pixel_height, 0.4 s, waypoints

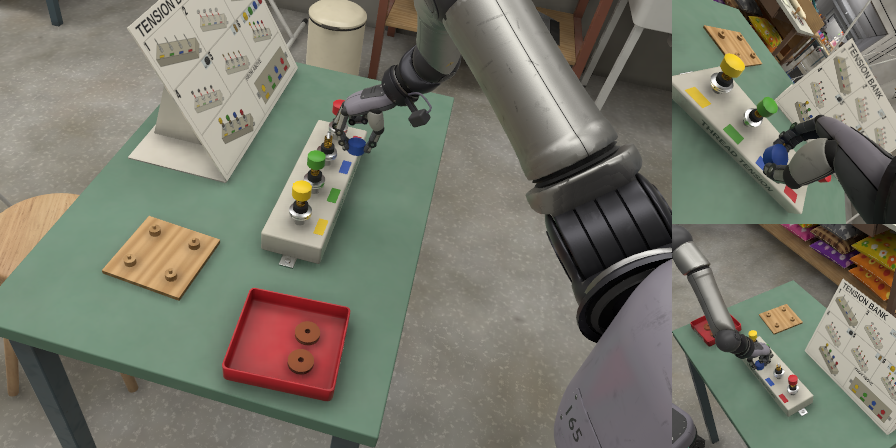R 93 608 808, 0 100 0, -97 0 25, 22, tips 13 21 104, 20 55 105, 5 55 105, -8 35 48. Base. Camera 724, 7 70 71, 100 -10 0

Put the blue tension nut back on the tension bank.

R329121129500501500486t501516495i499493498m499491497r500500500 B500500500
